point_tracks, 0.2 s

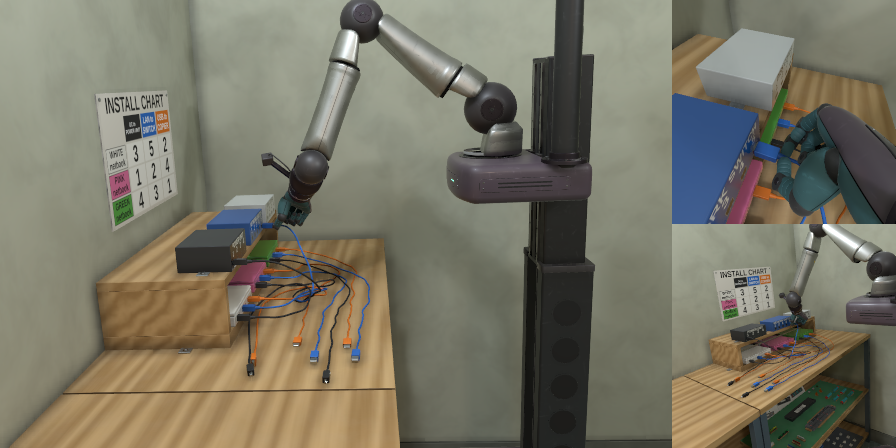R -152 15 1555, -46 85 26, 12 -23 97, 0, tips 18 39 105, 19 53 108, 6 43 65, -10 41 58, -22 40 53. Base. Camera 496, -5 -97 -22
0: (296.0, 187.7, 1.525)
1: (273.7, 229.9, 1.546)
2: (275.4, 228.0, 1.565)
3: (0.018, 0.039, 0.105)
4: (0.019, 0.053, 0.108)
5: (0.006, 0.043, 0.065)
6: (-0.010, 0.041, 0.058)
7: (-0.022, 0.040, 0.053)
base: (0.000, 0.000, 0.000)

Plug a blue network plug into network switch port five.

0: (292.0, 186.4, 1.523)
1: (270.7, 229.1, 1.546)
2: (272.7, 227.2, 1.566)
3: (0.023, 0.067, 0.083)
4: (0.026, 0.025, 0.083)
5: (0.006, 0.044, 0.063)
6: (-0.010, 0.042, 0.056)
7: (-0.021, 0.041, 0.052)
